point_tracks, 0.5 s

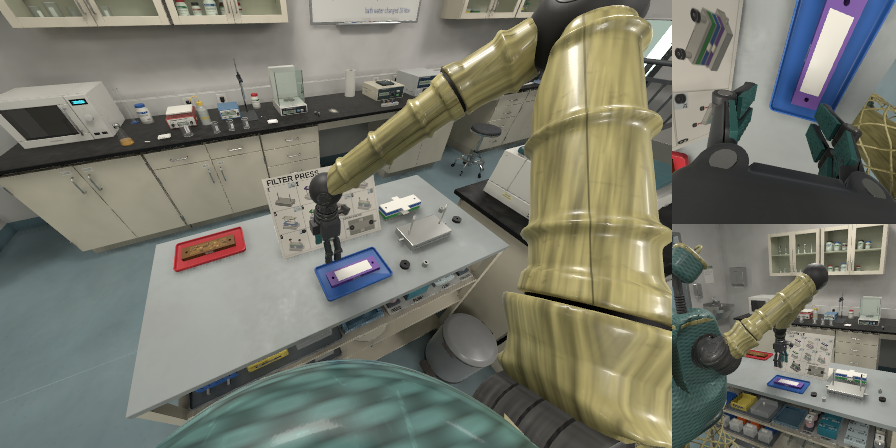R -27 79 730, -1 72 69, 41 63 -66, 76. Base. Head -14 44. Camera 687, 0 -72 -69
0: (325.9, 220.4, 0.647)
1: (321.4, 237.4, 0.761)
2: (332.6, 258.1, 0.699)
base: (0.000, 0.000, 0.000)
head: (-0.241, 0.768)

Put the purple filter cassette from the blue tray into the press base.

0: (355.8, 234.6, 0.662)
1: (347.2, 249.2, 0.777)
2: (360.5, 270.4, 0.714)
